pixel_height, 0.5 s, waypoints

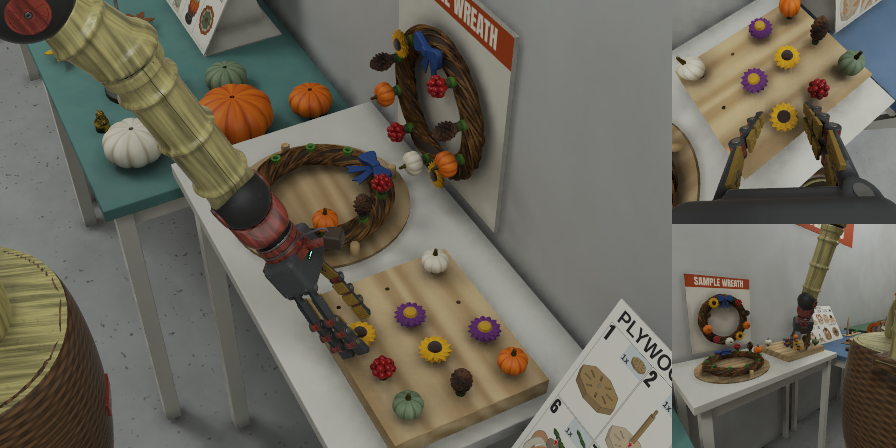R -11 1120 954, 53 84 -11, -19 -1 -98, 63. Base. Camera 1151, -2 69 72, 100 3 0

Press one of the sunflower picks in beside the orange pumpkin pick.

R353326030500501500458 B500500500
